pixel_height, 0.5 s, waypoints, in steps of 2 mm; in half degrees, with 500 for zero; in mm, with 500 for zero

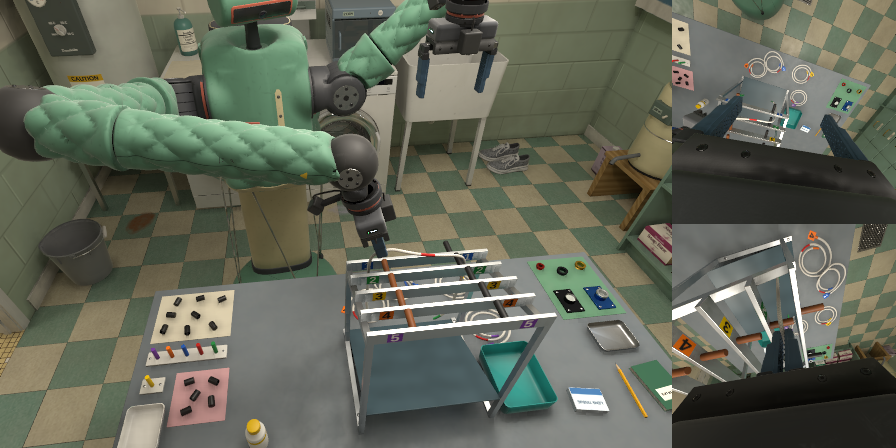R 83 545 531, 30 95 3, -11 0 99, 4. L 219 323 747, 0 100 0, 98 0 20, 110. Camera 1663, 0 67 74, 100 0 0

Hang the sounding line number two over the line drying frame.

R378257547500500500496 L450087670500500500500
